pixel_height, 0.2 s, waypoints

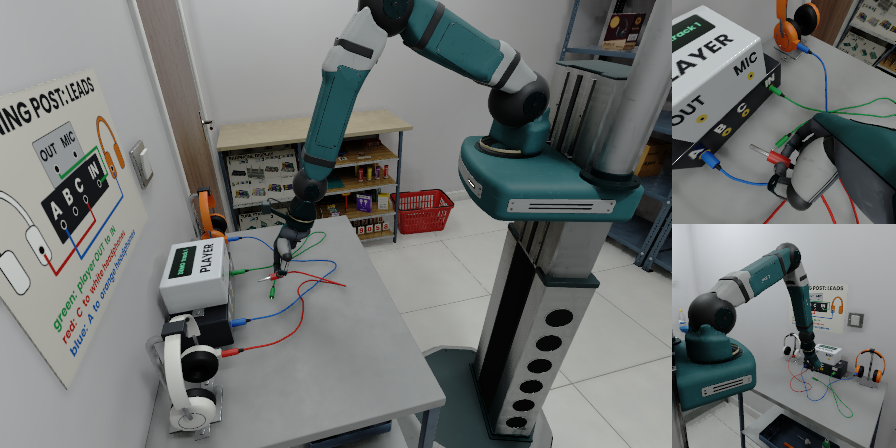R -153 520 625, -15 76 -64, -37 56 74, 3, tips 19 33 107, 18 57 108, 7 45 62. Base. Camera 594, -2 51 86, 100 4 0

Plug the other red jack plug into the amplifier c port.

R267283045497514496497t501513493i503486491m500500500 B500500500
